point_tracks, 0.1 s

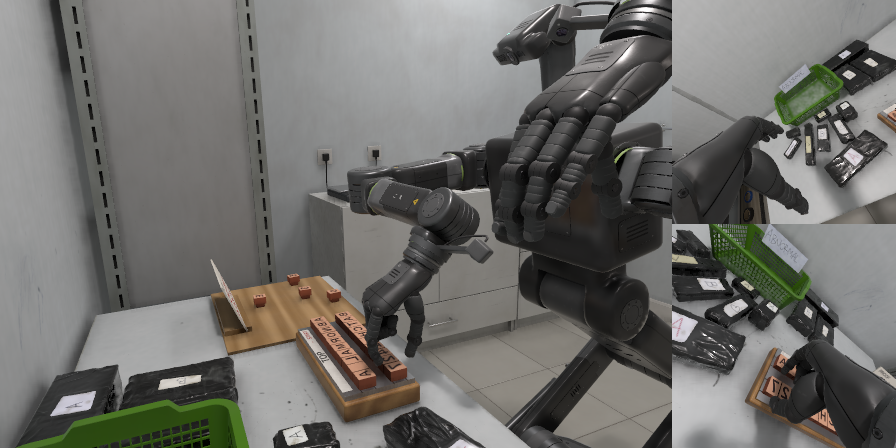R 87 194 667, 5 98 21, -94 12 -32, 23, tips 15 20 124, 15 73 125, 7 43 68, -10 40 60, -21 39 55. L 190 -9 370, 5 98 21, 92 -13 36, 96, tips 15 12 123, 21 -106 124, 4 -106 125, -13 -107 122, -28 -104 102. Base. Camera 415, -5 -98 -21
0: (391.1, 276.3, 0.642)
1: (405.4, 349.1, 0.674)
2: (379.9, 355.1, 0.660)
3: (0.015, 0.020, 0.124)
4: (0.015, 0.073, 0.125)
5: (0.007, 0.043, 0.068)
6: (-0.010, 0.040, 0.060)
7: (-0.021, 0.039, 0.055)
10: (570.7, 60.6, 0.345)
11: (610.2, 204.1, 0.392)
12: (507.5, 220.7, 0.349)
13: (0.015, 0.012, 0.123)
14: (0.021, -0.106, 0.124)
15: (0.004, -0.106, 0.125)
16: (-0.013, -0.107, 0.122)
17: (-0.028, -0.104, 0.102)
base: (0.000, 0.000, 0.000)

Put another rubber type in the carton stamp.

0: (382.6, 256.0, 0.654)
1: (402.0, 327.3, 0.689)
2: (366.9, 335.0, 0.670)
3: (0.015, 0.006, 0.124)
4: (0.015, 0.086, 0.125)
5: (0.007, 0.044, 0.074)
6: (-0.010, 0.040, 0.061)
7: (-0.021, 0.040, 0.056)
10: (570.9, 60.3, 0.345)
11: (610.3, 203.8, 0.392)
12: (507.7, 220.4, 0.350)
